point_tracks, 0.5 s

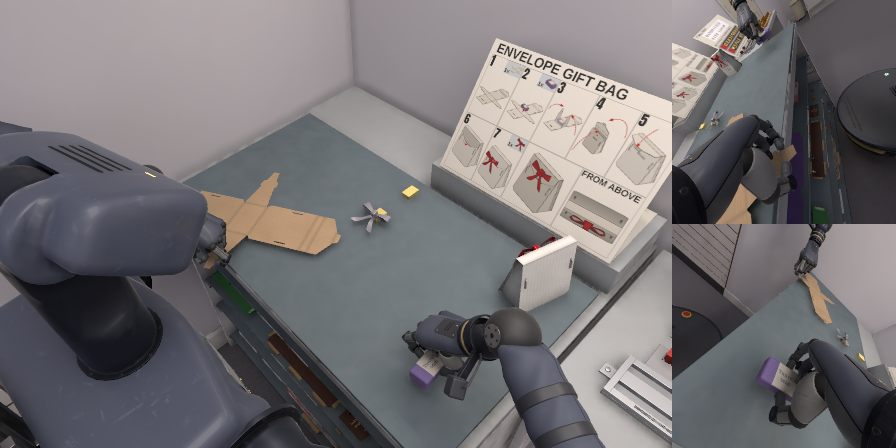R 165 243 850, 7 69 72, -72 -46 51, 21, tips 17 22 107, 17 70 108, 6 45 63, -10 43 56, -22 42 51. L -270 85 1084, 8 68 73, -93 -22 31, 10, tips 18 -29 106, 18 -64 108, 7 -45 63, -10 -43 56, -22 -42 51. Base. Camera 1652, -7 -69 -72
0: (436.1, 326.5, 0.764)
1: (440.5, 371.4, 0.840)
2: (421.0, 356.9, 0.861)
3: (0.017, 0.022, 0.107)
4: (0.017, 0.070, 0.108)
5: (0.006, 0.045, 0.063)
6: (-0.010, 0.043, 0.056)
7: (-0.022, 0.042, 0.051)
10: (196.5, 224.4, 0.997)
11: (206.1, 260.0, 1.089)
12: (217.7, 263.3, 1.080)
13: (0.018, -0.029, 0.106)
14: (0.018, -0.064, 0.108)
15: (0.007, -0.045, 0.063)
16: (-0.010, -0.043, 0.056)
17: (-0.022, -0.042, 0.051)
base: (0.000, 0.000, 0.000)

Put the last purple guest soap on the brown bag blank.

0: (436.4, 326.5, 0.764)
1: (436.9, 368.5, 0.844)
2: (424.8, 359.5, 0.857)
3: (0.017, 0.028, 0.105)
4: (0.018, 0.063, 0.105)
6: (-0.010, 0.044, 0.056)
7: (-0.022, 0.041, 0.051)
10: (193.1, 258.7, 0.935)
11: (207.0, 292.9, 1.027)
12: (212.1, 298.5, 1.016)
13: (0.018, -0.032, 0.106)
14: (0.019, -0.059, 0.106)
15: (0.007, -0.044, 0.065)
16: (-0.011, -0.043, 0.056)
17: (-0.021, -0.042, 0.052)
base: (0.000, 0.000, 0.001)
